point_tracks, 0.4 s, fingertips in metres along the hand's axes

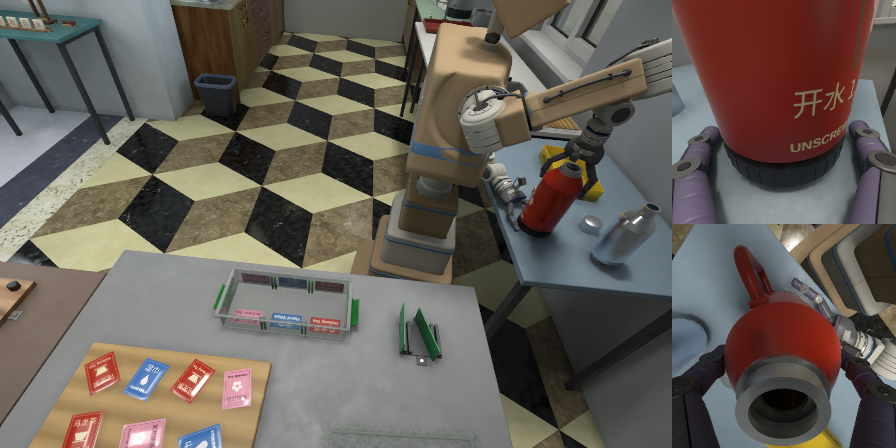R 672 -121 1007, -6 70 71, -61 -59 53, 99, tips 0 -59 146, 0 57 147. L 659 -2 1135, 33 80 -50, -93 21 -29, 126, tips 0 73 146, 0 -73 146. Base. Camera 1552, 6 -71 -71
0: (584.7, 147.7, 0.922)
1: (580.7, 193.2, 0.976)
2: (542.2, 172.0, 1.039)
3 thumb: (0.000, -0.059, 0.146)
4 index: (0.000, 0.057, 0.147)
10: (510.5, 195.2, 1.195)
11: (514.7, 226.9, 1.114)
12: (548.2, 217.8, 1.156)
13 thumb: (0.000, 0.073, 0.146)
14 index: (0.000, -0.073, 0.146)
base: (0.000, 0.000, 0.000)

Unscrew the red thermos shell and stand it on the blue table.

0: (585.9, 147.3, 0.920)
1: (565.1, 192.7, 0.970)
2: (559.8, 172.2, 1.041)
3 thumb: (0.000, -0.017, 0.142)
4 index: (0.000, -0.004, 0.132)
10: (510.5, 195.1, 1.195)
11: (515.0, 226.8, 1.114)
12: (548.0, 217.8, 1.155)
13 thumb: (0.000, 0.071, 0.146)
14 index: (0.000, -0.070, 0.147)
